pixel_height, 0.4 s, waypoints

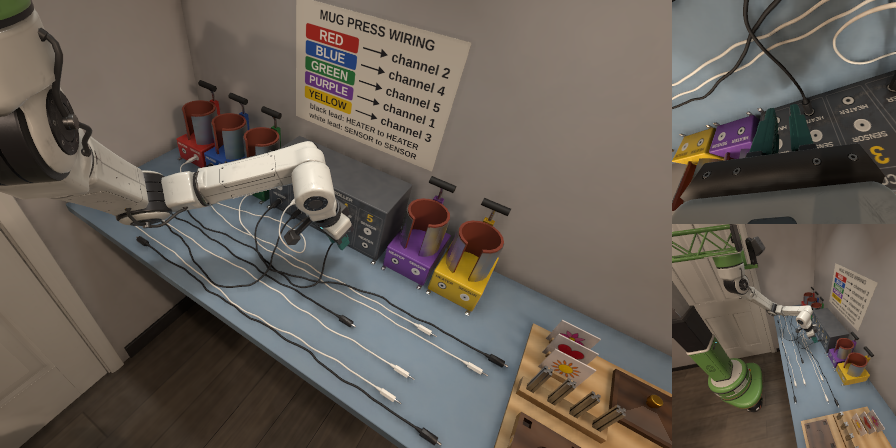R 57 649 628, 30 91 29, -70 0 71, 20. Base. Camera 736, 5 69 72, 100 -8 0

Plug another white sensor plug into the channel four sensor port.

R365257096499561503500 B500501500
